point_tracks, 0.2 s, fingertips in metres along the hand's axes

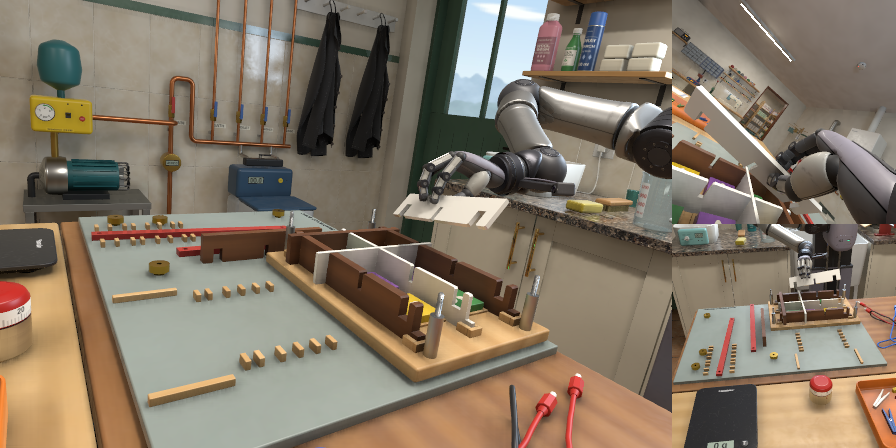R 142 -32 633, -69 69 -22, -65 -72 -24, 8, tips 12 31 104, 18 46 105, 4 58 106, -10 49 103. Base. Camera 261, 12 -96 -25
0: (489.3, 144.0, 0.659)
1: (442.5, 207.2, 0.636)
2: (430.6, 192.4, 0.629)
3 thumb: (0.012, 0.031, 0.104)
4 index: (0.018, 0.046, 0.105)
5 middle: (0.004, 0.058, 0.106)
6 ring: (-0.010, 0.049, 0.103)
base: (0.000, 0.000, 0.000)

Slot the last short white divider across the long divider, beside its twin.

0: (485.4, 133.7, 0.640)
1: (440.8, 203.7, 0.627)
2: (430.2, 194.5, 0.624)
3 thumb: (0.012, 0.035, 0.103)
4 index: (0.018, 0.042, 0.104)
6 ring: (-0.010, 0.048, 0.102)
